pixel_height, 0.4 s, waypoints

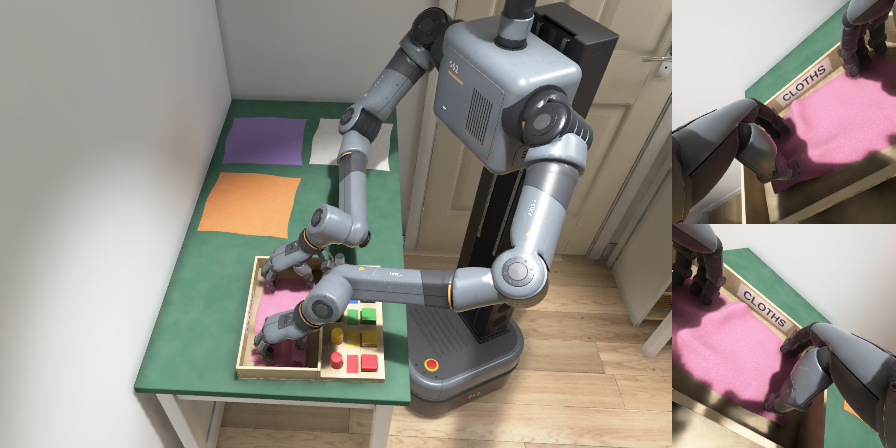R -110 1020 777, 4 100 -1, -100 4 2, 74, tips 16 2 124, 28 91 125, 6 94 125, -17 91 121. L -112 1021 612, 2 100 0, 100 -2 -2, 48, tips 17 -15 124, 27 -79 125, 6 -81 124, -15 -75 121. Base. Camera 1051, 0 72 69, 100 0 0

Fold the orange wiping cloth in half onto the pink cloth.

R288276059500500500485t501508500i500494500m500496500r500495500 L282337057500500500504t500505500i500497500m500498501r500493500 B500500499
